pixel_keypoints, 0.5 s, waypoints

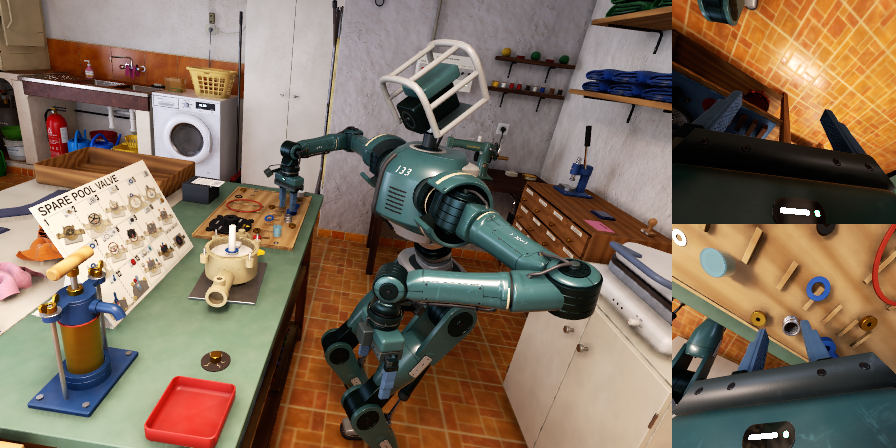R -181 -67 1503, -11 92 38, -72 -34 61, 45. L 77 300 832, -12 92 38, 27 40 -87, 110. Base. Camera 1437, 12 -92 -38

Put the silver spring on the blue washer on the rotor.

R454429516457480515447472516 L546644500 B500500500
